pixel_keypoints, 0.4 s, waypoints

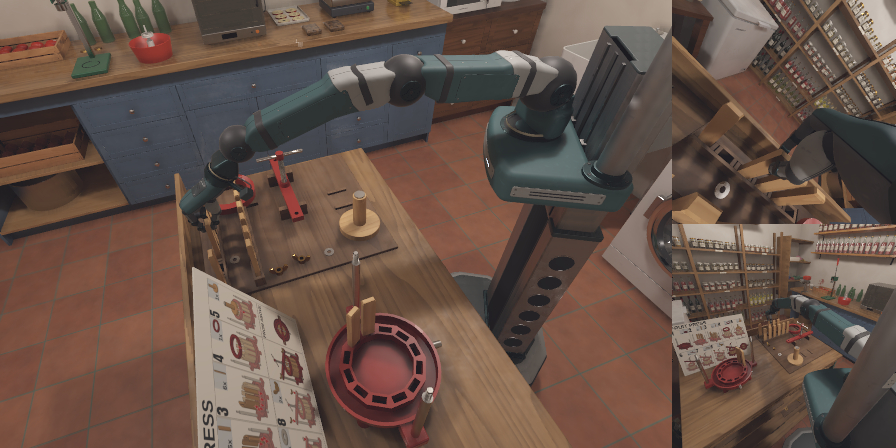R -308 6 894, -2 64 77, -94 24 -23, 2, tips 15 33 125, 16 55 126, 6 44 68. Base. Camera 774, -5 -70 -71

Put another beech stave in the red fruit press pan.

R360436425378492432371494434t501509497i502491497m500500496 B500500500
